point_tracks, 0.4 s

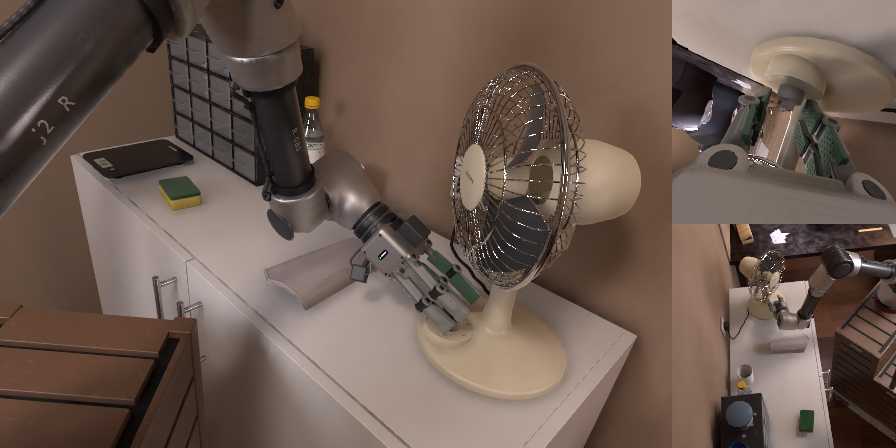R 166 113 683, 69 71 -16, 51 -31 80, 43. Camera 489, 7 -87 -48
0: (393.0, 242.4, 0.703)
1: (446.5, 313.9, 0.658)
2: (460.6, 293.9, 0.709)

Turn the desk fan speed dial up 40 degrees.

0: (382.6, 231.2, 0.706)
1: (435.2, 301.5, 0.661)
2: (449.9, 282.4, 0.712)
